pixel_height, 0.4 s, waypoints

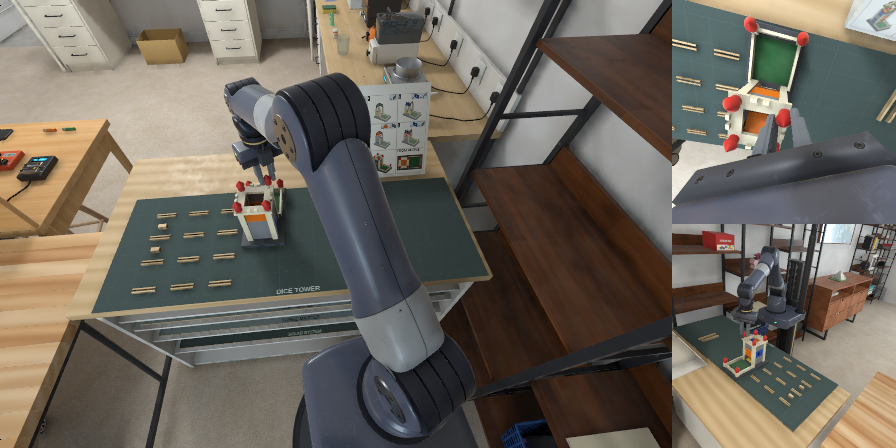R -184 552 564, 1 100 0, 82 0 57, 21. Base. Camera 747, 0 80 60, 100 0 0

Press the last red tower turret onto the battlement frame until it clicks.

R266180183501499501479
